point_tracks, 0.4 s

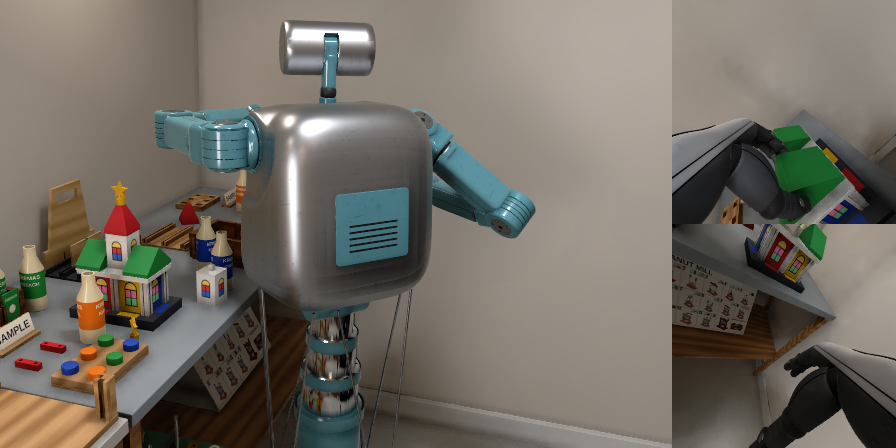R 177 73 1937, 0 97 23, -49 -20 85, 96, tips 15 -12 123, 21 106 124, 4 106 125. L -173 -147 2003, -1 91 41, -29 39 -87, 53, tips 16 -10 124, 22 -78 125, 5 -78 125. Base. Camera 664, 4 -95 -31
0: (396.6, 207.9, 1.910)
1: (407.5, 253.0, 1.888)
2: (384.8, 243.7, 1.987)
3: (0.015, -0.012, 0.123)
4: (0.021, 0.106, 0.124)
5: (0.004, 0.106, 0.125)
10: (276.2, 135.5, 1.954)
11: (272.9, 178.1, 1.971)
12: (281.9, 170.1, 2.035)
13: (0.016, -0.010, 0.124)
14: (0.022, -0.078, 0.125)
15: (0.005, -0.078, 0.125)
base: (0.000, 0.000, 0.000)

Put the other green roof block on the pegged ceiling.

0: (396.6, 207.8, 1.909)
1: (407.5, 252.9, 1.888)
2: (384.8, 243.6, 1.986)
10: (276.2, 137.8, 1.957)
11: (273.8, 179.5, 1.980)
12: (281.0, 173.1, 2.031)
13: (0.016, -0.027, 0.122)
14: (0.021, -0.068, 0.124)
15: (0.005, -0.072, 0.124)
